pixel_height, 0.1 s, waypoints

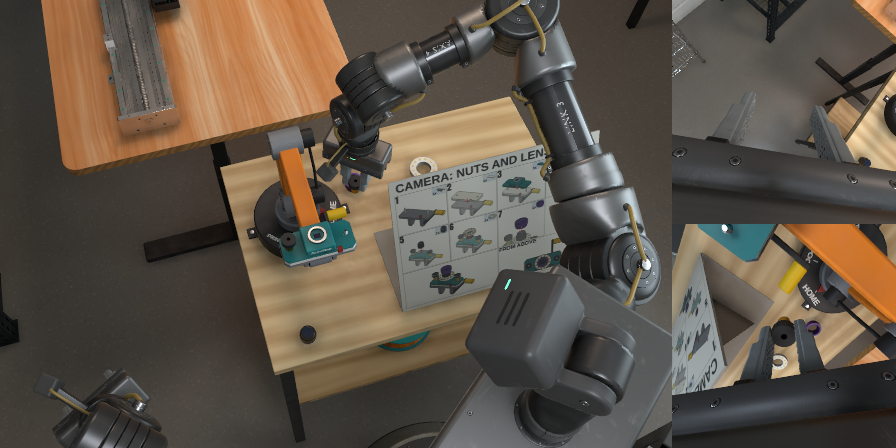R 37 1060 679, 0 100 1, -91 -1 41, 23. L -339 951 253, -47 77 44, 69 0 73, 60. Base. Camera 1308, 0 87 48, 100 0 0

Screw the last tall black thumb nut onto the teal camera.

R351190269499471499477 L091396356 B500500501
